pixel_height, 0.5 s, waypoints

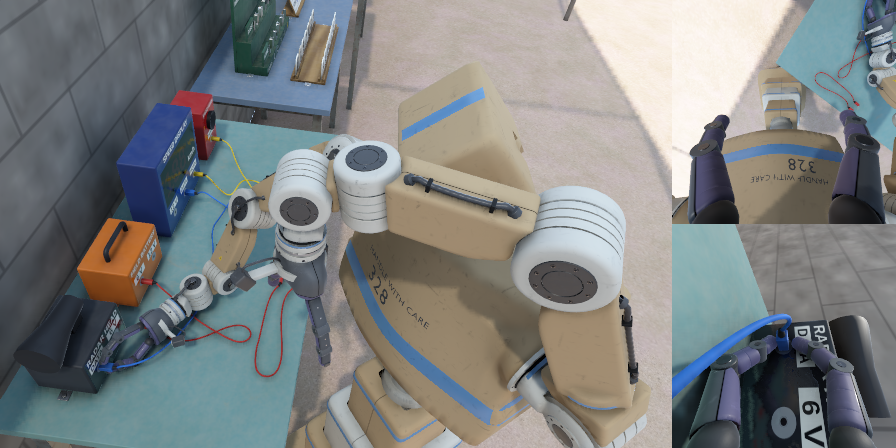R -398 985 522, -62 7 -78, -16 -99 4, 16, tips 0 -16 145, 0 17 147. L -5 585 394, 0 100 0, -53 0 85, 126, tips 0 75 146, 0 -74 147. Base. Camera 1037, 6 71 70, 100 -8 0

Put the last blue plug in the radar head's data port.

R113360053512499498511t500492501i500502500 L296314452 B500500500
